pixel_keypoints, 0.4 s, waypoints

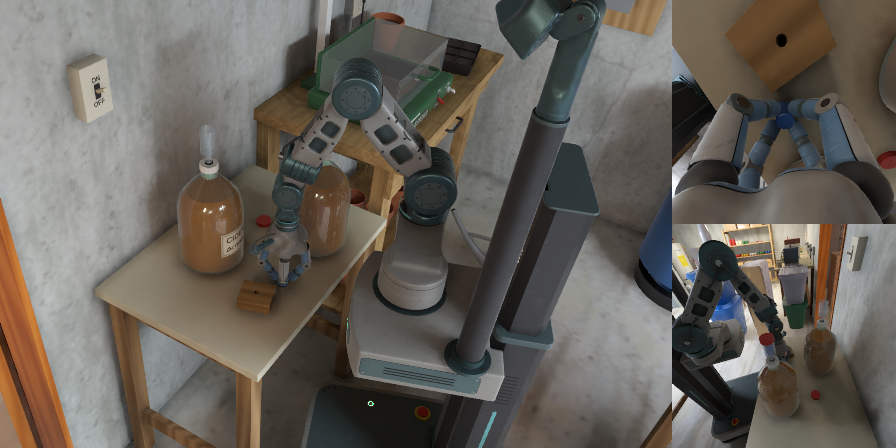R -128 123 1596, -9 77 63, 0 -64 77, 22, tips 0 -20 157, 21 0 158, 0 21 157, -19 0 158. Base. Camera 1149, 9 -77 -63

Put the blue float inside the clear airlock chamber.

R450518500447579504448568496t500506497i488500495m500491495r512500494 B500500500
